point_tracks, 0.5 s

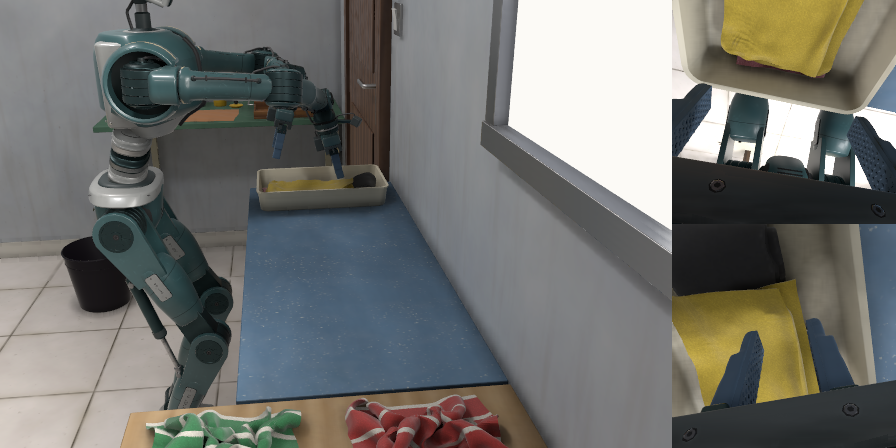R 8 -148 1851, 25 89 38, 10 37 -92, 36. L -168 -213 1851, -24 92 33, 10 36 -93, 110. Base. Camera 1428, -2 -93 -37
0: (327.3, 130.8, 1.805)
1: (336.9, 167.9, 1.877)
2: (339.0, 173.7, 1.825)
10: (284.5, 106.7, 1.812)
11: (275.9, 153.8, 1.791)
12: (275.3, 142.3, 1.912)
base: (0.000, 0.000, 0.000)

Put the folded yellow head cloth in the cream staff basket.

0: (333.8, 142.8, 1.819)
1: (343.2, 179.6, 1.887)
2: (345.2, 184.8, 1.843)
10: (284.5, 106.8, 1.812)
11: (275.8, 153.9, 1.791)
12: (275.3, 142.4, 1.912)
